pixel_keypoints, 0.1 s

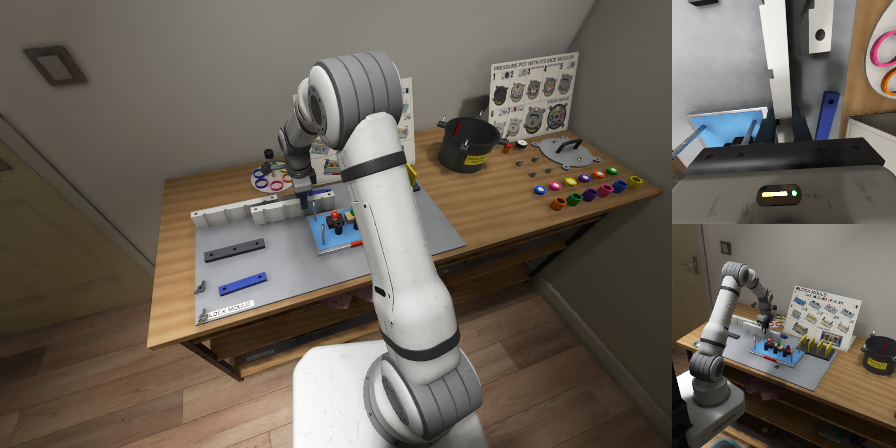R -103 -69 847, 0 63 77, -28 -74 61, 22. Base. Camera 678, 0 -63 -78

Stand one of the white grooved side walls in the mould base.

R465405462470459470468448463 B500500500
